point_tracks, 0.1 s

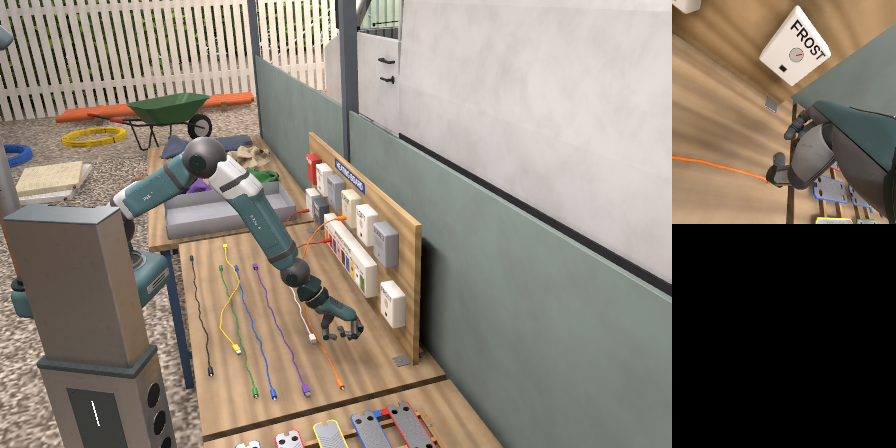R 17 312 1453, 2 95 32, 100 -1 -5, 15, tips 17 26 106, 17 68 108, 7 44 74. Base. Camera 964, -4 -91 -40
0: (340.3, 299.7, 1.415)
1: (334.7, 340.6, 1.454)
2: (347.8, 340.6, 1.452)
3: (0.017, 0.026, 0.106)
4: (0.017, 0.068, 0.108)
5: (0.007, 0.044, 0.074)
base: (0.000, 0.000, 0.000)

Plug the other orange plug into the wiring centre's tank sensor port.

0: (337.5, 305.4, 1.412)
1: (334.2, 349.3, 1.436)
2: (347.5, 348.1, 1.437)
